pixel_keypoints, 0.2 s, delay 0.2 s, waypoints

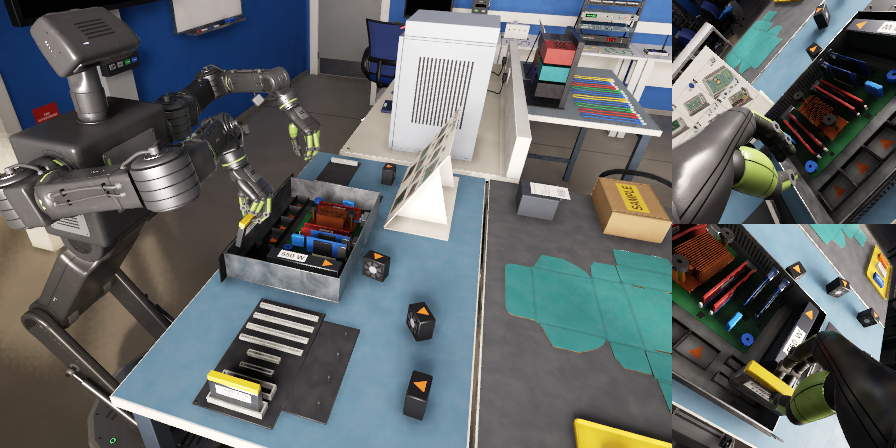R -207 -22 1079, -26 80 54, 93 35 -7, 10, tips 15 33 124, 23 58 125, 5 57 125, -10 43 56, -22 41 51. L -96 -206 1300, -2 83 55, -84 -32 44, 13, tips 15 -33 125, 24 -61 125, 7 -61 125, -10 -40 66, -22 -39 60. Base. Camera 745, 3 -83 -56

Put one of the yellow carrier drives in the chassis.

R426445530413502529420506530t500516495i499493498m500490495r500500500l500500500 L466337499t500501499i500500500r500500499l500500500 B500500500
